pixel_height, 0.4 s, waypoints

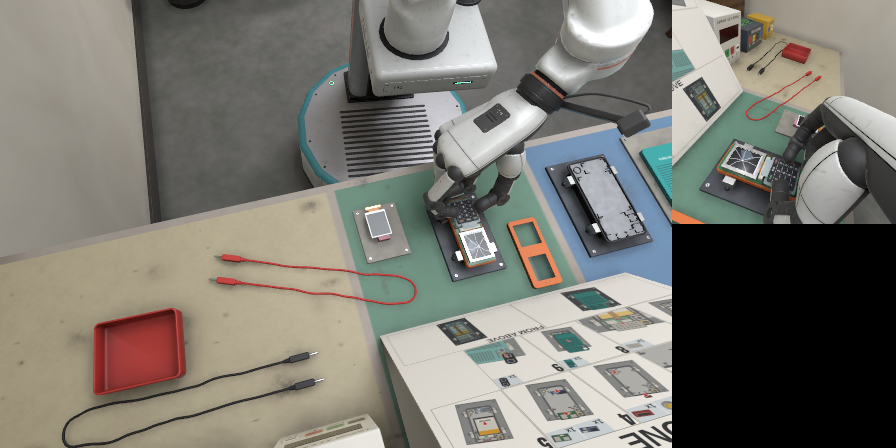R 218 572 236, 6 93 -37, -97 -3 -23, 15, tips 24 40 154, 25 90 157, 9 62 94, -14 58 84, -30 58 76. Camera 605, 1 94 35, 100 -1 0

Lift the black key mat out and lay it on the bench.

R466209049500500500485t501506498i501492497m500502495r499502496l500502496
